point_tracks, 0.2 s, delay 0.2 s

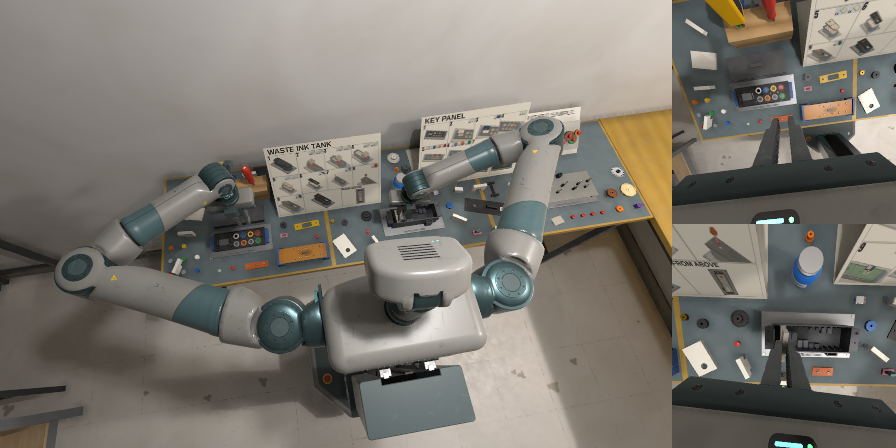R 242 -47 1262, 1 27 96, 100 -4 1, 8. L -297 -12 1093, 1 38 93, 99 -15 5, 16. Base. Camera 1265, -1 -38 -92
0: (406.5, 199.2, 1.147)
1: (396.3, 210.4, 1.262)
2: (404.0, 210.0, 1.262)
10: (231.7, 203.1, 0.981)
11: (248.0, 218.4, 1.094)
12: (236.8, 220.1, 1.092)
base: (0.000, 0.000, 0.000)

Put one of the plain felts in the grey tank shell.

0: (401.7, 198.3, 1.150)
1: (392.5, 209.6, 1.265)
2: (397.8, 208.8, 1.266)
10: (231.6, 203.2, 0.982)
11: (247.9, 218.4, 1.094)
12: (236.8, 220.1, 1.092)
